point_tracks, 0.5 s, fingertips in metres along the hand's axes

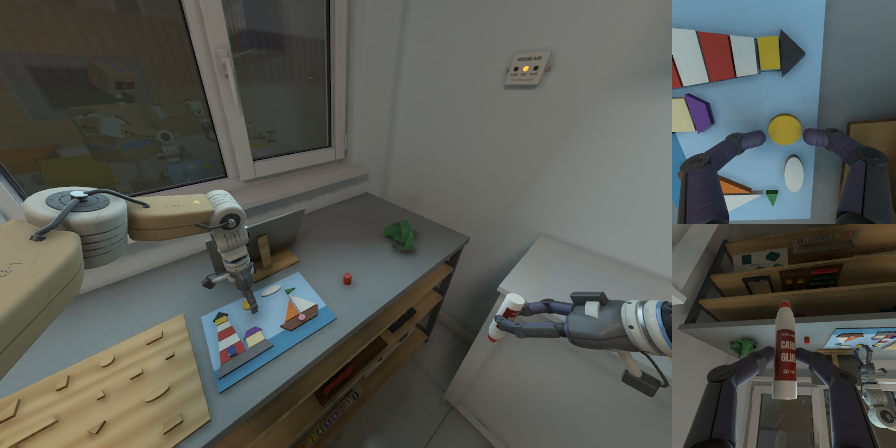R 312 165 403, -34 28 90, -88 25 -41, 19, tips 0 -17 146, 0 18 146. L -247 227 644, 0 85 53, -59 -43 69, 38, tips 0 28 130, 0 -27 131. Base. Head 14 31. Camera 544, 0 -85 -53
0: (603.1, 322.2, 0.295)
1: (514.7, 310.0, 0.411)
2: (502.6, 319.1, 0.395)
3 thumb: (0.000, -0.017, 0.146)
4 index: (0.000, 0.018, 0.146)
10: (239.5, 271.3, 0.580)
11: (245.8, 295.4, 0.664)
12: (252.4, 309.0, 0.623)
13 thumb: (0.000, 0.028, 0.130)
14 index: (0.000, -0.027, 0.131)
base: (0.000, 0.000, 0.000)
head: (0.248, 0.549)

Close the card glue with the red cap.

0: (603.7, 322.5, 0.295)
1: (512.7, 311.9, 0.407)
2: (505.4, 317.4, 0.398)
3 thumb: (0.000, 0.004, 0.136)
4 index: (0.000, -0.012, 0.130)
10: (234.5, 255.3, 0.552)
11: (241.7, 282.6, 0.635)
12: (248.4, 296.0, 0.595)
